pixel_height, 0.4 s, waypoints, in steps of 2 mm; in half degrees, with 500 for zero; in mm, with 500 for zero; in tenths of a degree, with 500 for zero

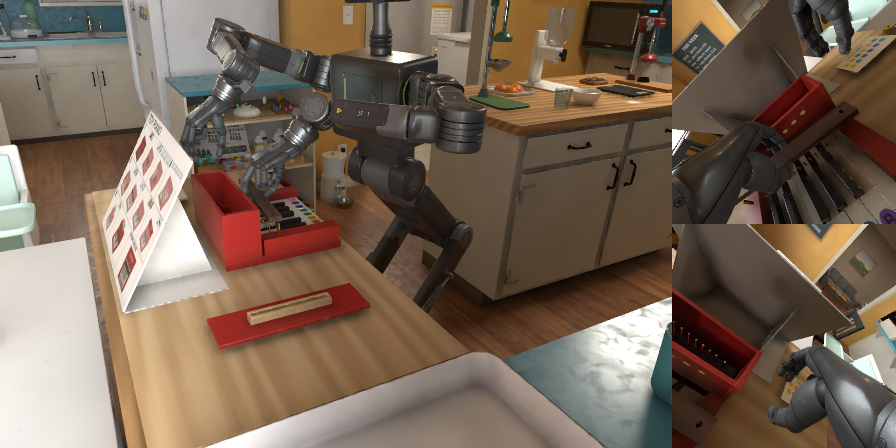R -314 393 1253, 0 100 0, -89 0 -46, 44, tips 15 17 124, 23 76 126, 6 76 125, -10 40 66, -21 39 60. L -155 448 1120, -9 100 -4, 94 10 32, 22, tips 19 -47 121, 21 -84 126, 4 -83 126, -10 -40 66, -21 -39 60. Base. Camera 1416, 0 42 91, 100 -1 0

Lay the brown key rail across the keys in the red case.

R206152512500500500501t500500500i500500500m500501500r500500500l500500500 L266194483501494503485t501486493i500511499m500508499r500500500l500500500 B500500500
